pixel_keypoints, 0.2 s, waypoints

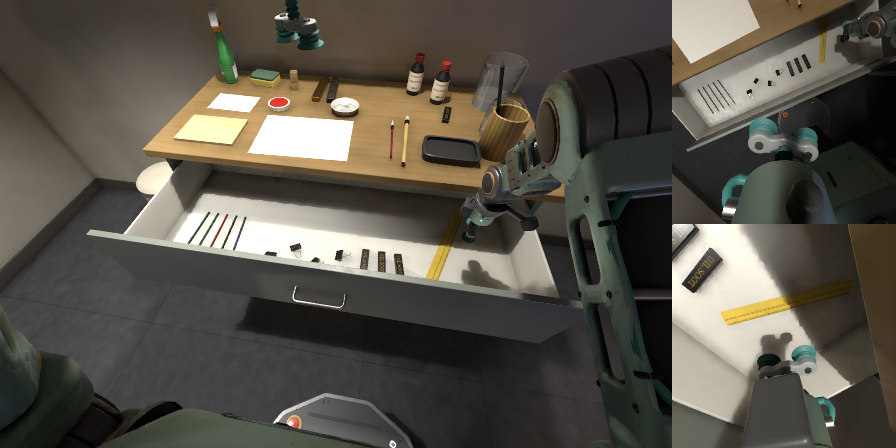R 344 15 722, 4 51 86, 46 -77 44, 40. L -48 -234 363, 12 63 77, 68 52 -52, 40. Camera 718, 0 -63 -78

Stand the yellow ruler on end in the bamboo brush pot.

R633474572613529551619506555 L435088498
